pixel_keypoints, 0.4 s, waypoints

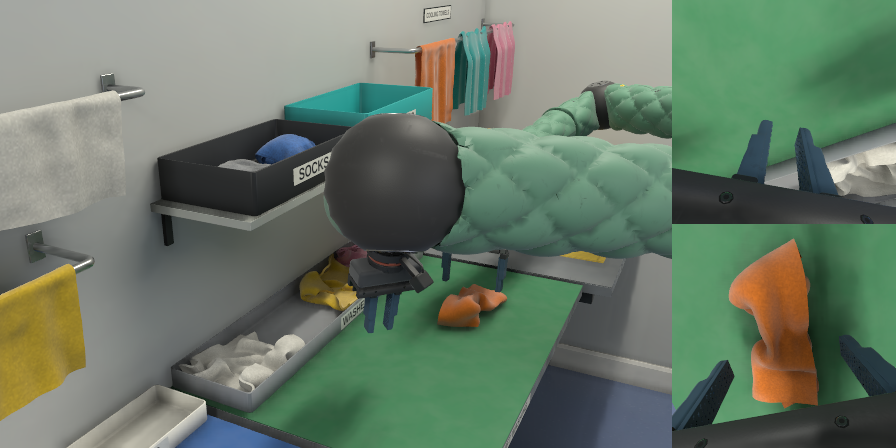R 285 118 1451, -4 96 27, -88 -16 45, 104. L 72 166 1165, -8 87 48, -93 11 -35, 24. Base. Camera 684, -1 -94 -34

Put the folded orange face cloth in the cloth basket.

R651479539674568536615552535 L550554501530647501553641501 B500500500
